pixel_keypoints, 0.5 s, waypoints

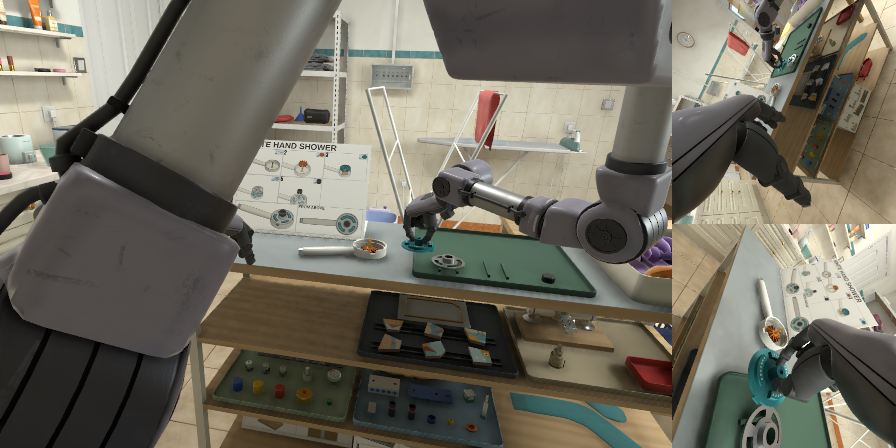R 210 34 1049, 8 80 60, -79 -31 53, 6, tips 15 33 124, 22 62 125, 5 44 64, -12 42 58, -28 39 53. L -182 68 633, -20 80 57, -66 32 -68, 96, tips 15 12 123, 26 -105 124, 5 -106 125, -16 -106 122, -40 -102 103. Base. Camera 459, 3 -94 -33

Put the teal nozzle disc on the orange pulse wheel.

R583459501585520503578516499t501506499i500493498m500500500r500499501l500499501 L382466500t500500500i500500500m500500500l500500500 B566563435
